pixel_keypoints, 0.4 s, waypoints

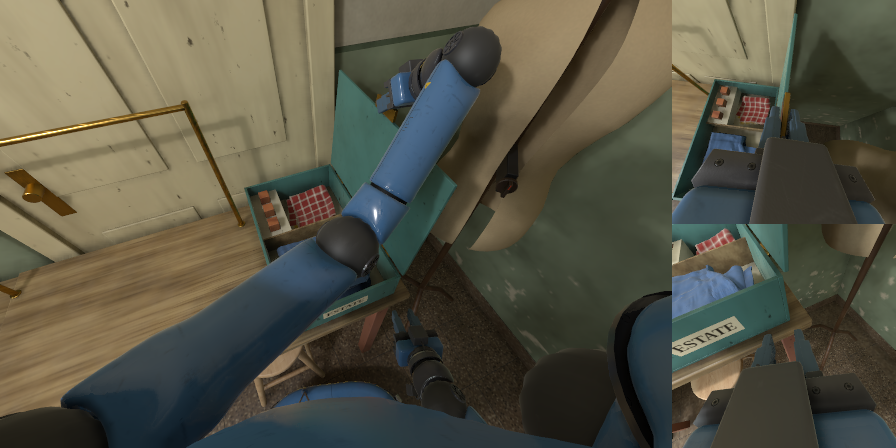R 170 236 667, -8 -37 92, 99 -8 6, 30. L 111 -262 576, -35 -14 93, 92 -25 30, 14. Base. Head -6 53. Camera 751, 0 -61 -79

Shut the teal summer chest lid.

R583696500 L569297480543322483533325489 B500500500
